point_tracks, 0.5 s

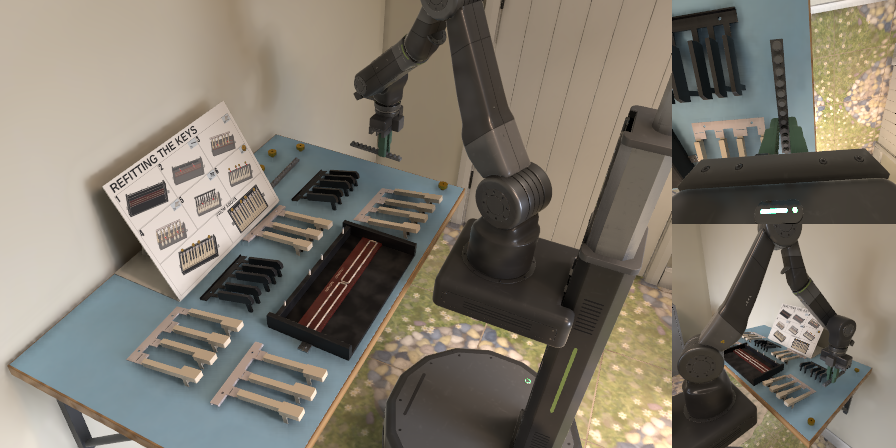R 133 -202 1701, -1 78 63, 51 -54 67, 13. Base. Camera 1004, 1 -78 -63
0: (385.9, 110.5, 1.626)
1: (380.5, 152.2, 1.690)
2: (386.0, 146.8, 1.712)
base: (0.000, 0.000, 0.000)

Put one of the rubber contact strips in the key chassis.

0: (385.3, 112.5, 1.616)
1: (381.2, 153.3, 1.684)
2: (384.2, 149.8, 1.698)
